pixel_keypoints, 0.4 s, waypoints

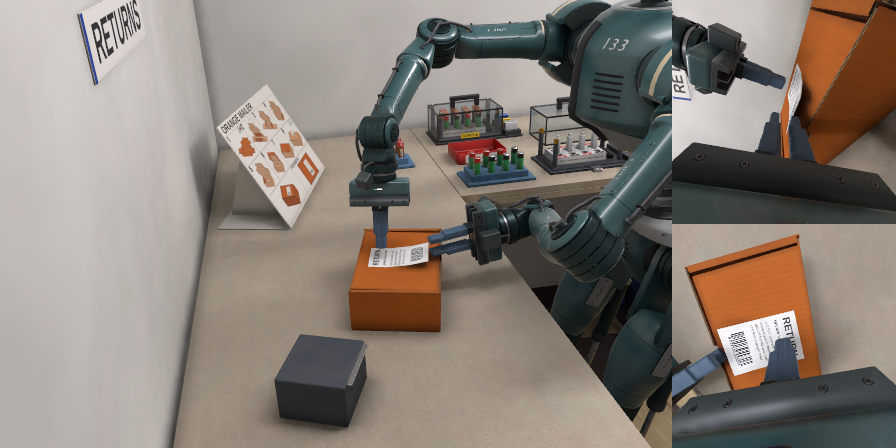R 87 33 1244, 4 97 23, -99 0 17, 0. L 190 40 1229, -97 25 -8, 20 89 40, 15. Base. Camera 681, -8 -90 -43

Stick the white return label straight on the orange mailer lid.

R545429498552520497542520497 L662505501604541501602517501 B500500500
